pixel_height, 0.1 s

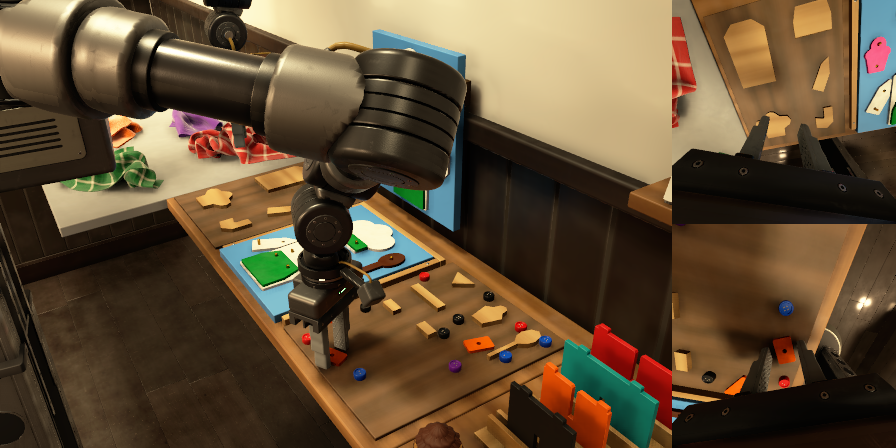R -42 587 713, 0 100 0, -55 0 -83, 36. L -220 459 1225, 0 100 0, 6 0 -100, 41. Base. Camera 607, -3 48 88, 100 6 0

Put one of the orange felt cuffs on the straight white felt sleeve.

R331348020500500500464 L239136149 B500500500
